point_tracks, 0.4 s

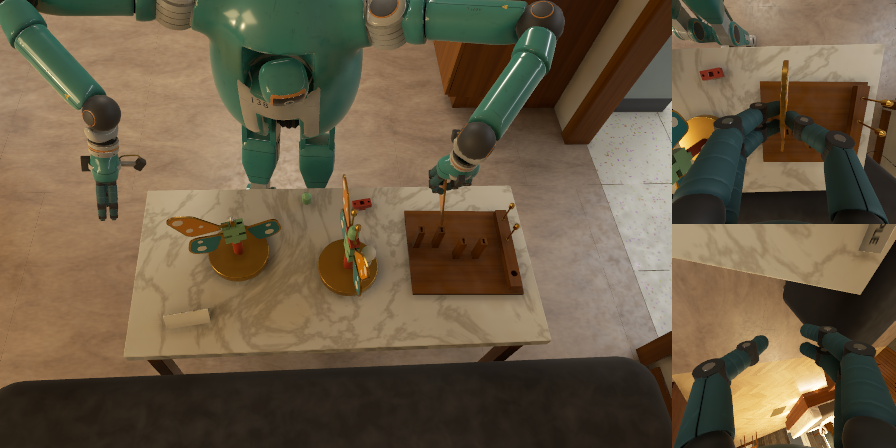R -519 -38 1189, -20 79 58, 36 61 -71, 35, tips 0 -26 145, 12 26 147, -12 25 147. L 256 -89 1226, -6 30 95, 100 5 4, 0, tips 0 7 145, 12 -8 146, -12 -8 146. Base. Camera 1193, 6 -50 -86
0: (103.7, 161.0, 1.120)
1: (105.9, 199.6, 1.208)
2: (107.1, 213.6, 1.170)
3: (0.000, -0.026, 0.145)
4: (0.012, 0.026, 0.147)
5: (-0.012, 0.025, 0.147)
10: (458.6, 164.1, 1.112)
11: (448.4, 185.2, 1.226)
12: (440.0, 184.8, 1.226)
13: (0.000, 0.007, 0.145)
14: (0.012, -0.008, 0.146)
15: (-0.012, -0.008, 0.146)
base: (0.000, 0.000, 0.000)

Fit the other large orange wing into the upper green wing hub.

0: (103.6, 161.3, 1.120)
1: (105.9, 199.7, 1.209)
2: (107.1, 213.8, 1.170)
5: (-0.012, 0.026, 0.147)
10: (429.6, 147.0, 1.048)
11: (424.5, 171.5, 1.162)
12: (415.7, 169.3, 1.163)
13: (0.000, -0.010, 0.136)
14: (0.012, 0.006, 0.140)
15: (-0.012, 0.006, 0.139)
